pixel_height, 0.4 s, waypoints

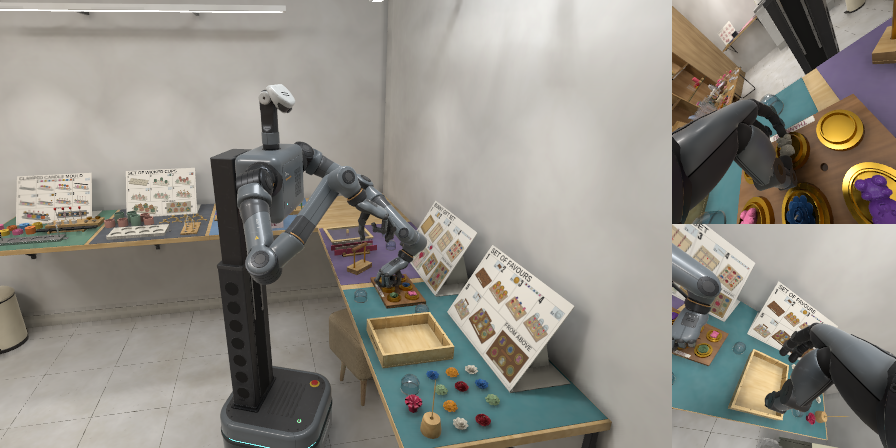R 121 519 1266, -1 100 -1, 100 1 -3, 63, tips 17 7 124, 27 86 125, 6 86 125, -13 40 66. L 203 844 1510, 0 100 -1, 93 1 36, 17, tips 17 -23 107, 26 -67 109, 6 -44 65, -13 -42 58. Base. Camera 871, 0 35 94, 100 1 0

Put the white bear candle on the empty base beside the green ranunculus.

R374235352t500500500i500501500m500500500r500500500 L388286028500499500505t500503500i500496500m500500500r500500500 B500500500
